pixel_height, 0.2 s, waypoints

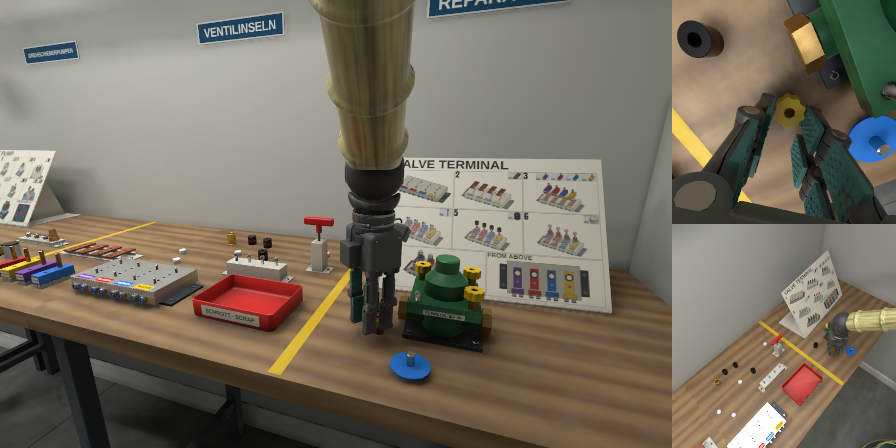R 54 283 481, 0 100 0, 43 0 -90, 26. Base. Camera 321, 0 26 96, 100 1 0

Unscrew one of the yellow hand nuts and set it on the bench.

R370314037500500500490 B500500500
